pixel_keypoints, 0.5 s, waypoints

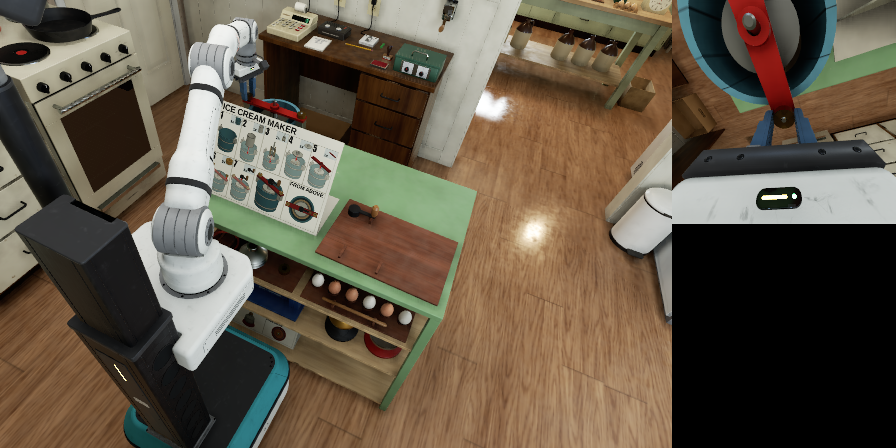R -313 -461 1419, -11 67 73, -58 56 -59, 29. Base. Camera 1751, 11 -67 -73

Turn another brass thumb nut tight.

R410258499421306494403306505 B500500500
